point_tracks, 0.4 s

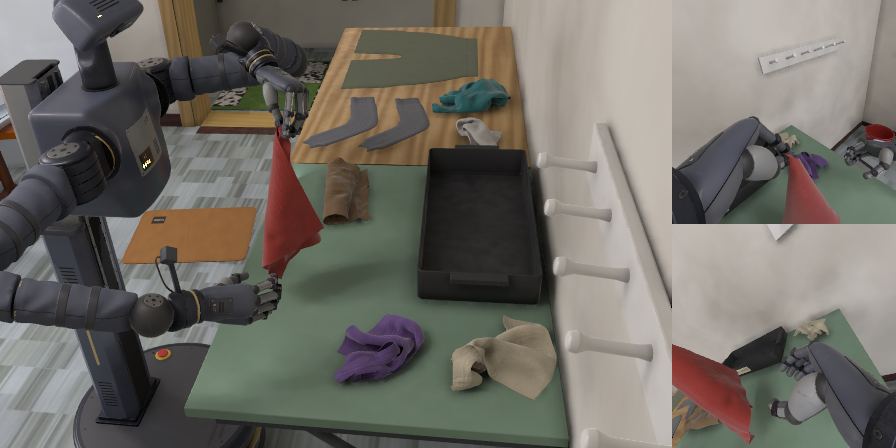R -145 102 1341, 32 -25 91, 95 13 -30, 43, tips 15 18 124, 21 76 126, 4 76 125, -12 76 122, -28 78 109. L -101 -179 1396, 3 100 4, -83 0 56, 0, tips 15 -50 122, 22 -56 127, 3 -47 125, -13 -47 122, -27 -49 109. Base. Camera 1019, -6 -83 -55
0: (227.6, 300.4, 1.232)
1: (241.7, 275.4, 1.351)
2: (272.6, 280.5, 1.332)
3: (0.015, 0.018, 0.124)
4: (0.021, 0.076, 0.126)
5: (0.004, 0.076, 0.125)
6: (-0.012, 0.076, 0.122)
7: (-0.028, 0.078, 0.109)
10: (281.0, 68.2, 1.391)
11: (278.8, 131.0, 1.402)
12: (286.9, 130.2, 1.391)
13: (0.015, -0.050, 0.122)
14: (0.022, -0.056, 0.127)
15: (0.003, -0.047, 0.125)
16: (-0.013, -0.047, 0.122)
17: (-0.027, -0.049, 0.109)
base: (0.000, 0.000, 0.000)

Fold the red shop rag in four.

0: (232.1, 297.8, 1.232)
1: (243.7, 273.7, 1.352)
2: (274.8, 278.1, 1.335)
10: (283.2, 67.4, 1.396)
11: (278.3, 129.8, 1.406)
12: (285.9, 129.4, 1.394)
13: (0.020, -0.081, 0.103)
14: (0.019, -0.029, 0.114)
15: (0.005, -0.038, 0.119)
17: (-0.028, -0.049, 0.109)
